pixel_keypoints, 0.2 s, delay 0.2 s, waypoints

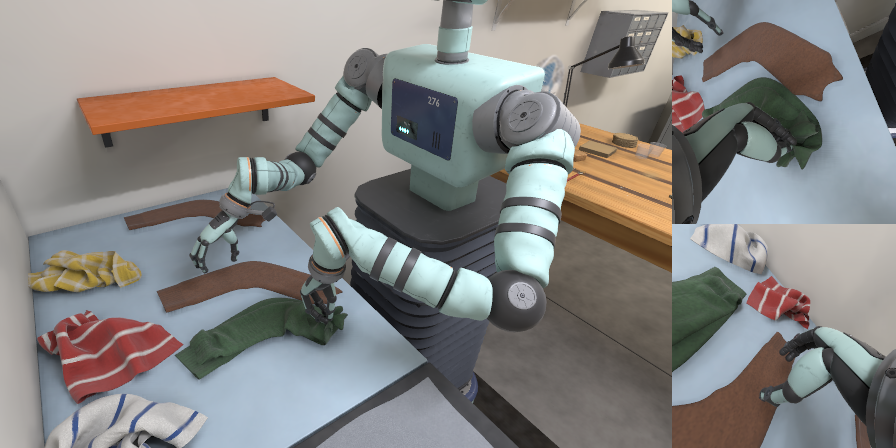R -252 82 869, -4 85 53, -82 28 -50, 53, tips 12 6 104, 18 72 105, 4 72 105. L -12 178 783, 36 87 33, 83 -14 -54, 0, tips 11 -41 102, 18 -43 105, 3 -46 105. Base. Camera 1414, 3 -84 -53

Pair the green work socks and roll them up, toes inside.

R376484499401546501365564498t500500500i500500500m500500500 L452558527489630506482633508t506479488i498519490m501510495 B501501499
